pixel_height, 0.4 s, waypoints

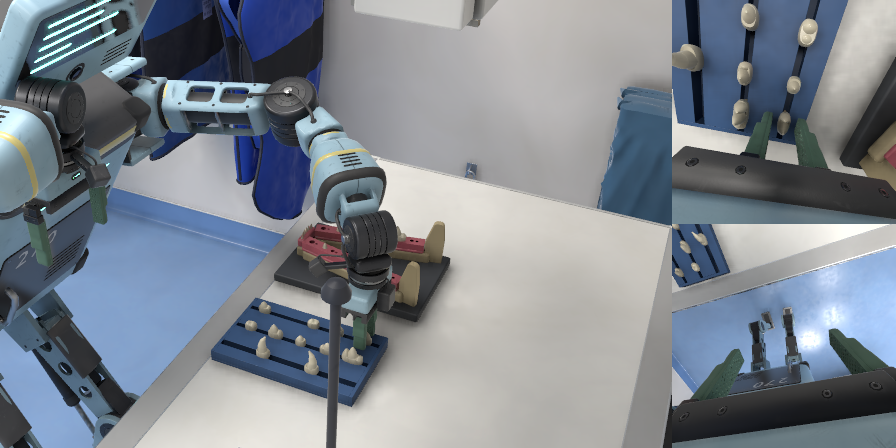R -362 719 1044, 0 100 0, -44 0 -90, 110. L 75 978 1138, 0 100 0, 41 0 91, 30. Base. Camera 1015, 1 55 83, 100 -3 0

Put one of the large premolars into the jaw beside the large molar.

L363334037500500500470 B500500500
